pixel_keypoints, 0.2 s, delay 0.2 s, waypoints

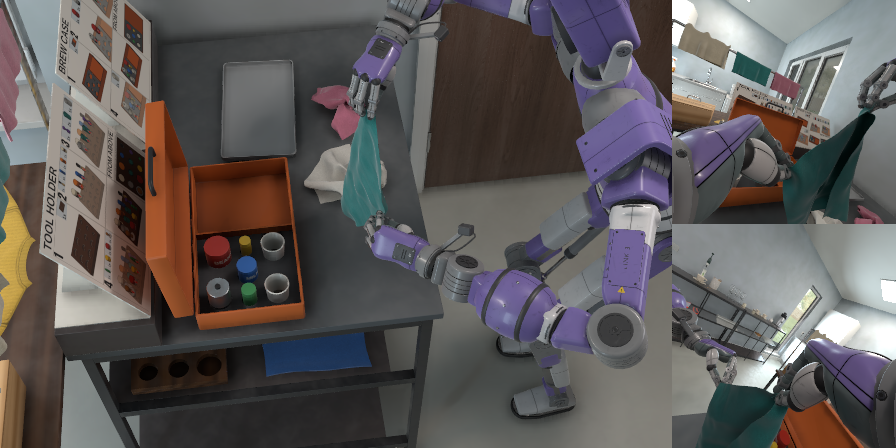R 63 -215 1790, -21 82 53, -47 39 -79, 0, tips 13 40 125, 22 49 125, 4 50 126, -12 47 122. L 87 -11 1829, -24 -44 86, 95 9 31, 0, tips 13 -44 124, 22 -49 125, 9 -52 128, -12 -47 122. Base. Camera 2507, -2 -58 -81

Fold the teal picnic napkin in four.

R544249508534330510529335510t505531485i497482491m501490495r500500500 L559523483550494489538492488t505472487i498517492m496514493r500500500 B500500500
